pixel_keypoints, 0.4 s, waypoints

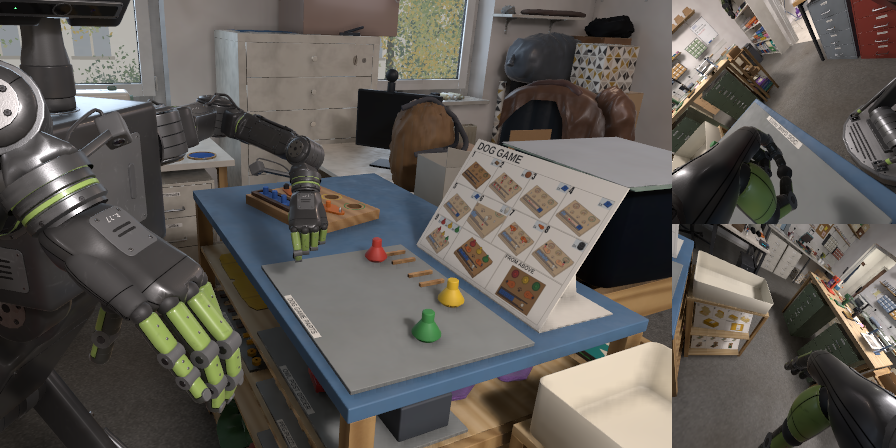R -141 114 435, -4 93 36, 97 13 -22, 96, tips 15 -12 123, 21 106 124, 4 106 125, -13 107 122, -28 104 102. L -76 72 1096, -3 93 36, -10 -36 93, 5, tips 18 -32 106, 19 -60 108, 7 -44 63, -10 -41 56, -22 -42 51. Base. Camera 526, 4 -93 -36

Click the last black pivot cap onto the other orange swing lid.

R315501502267686502393725502 L477445585474520578477524586t503483491i503517489m500500500r499498499l500500500 B500500500
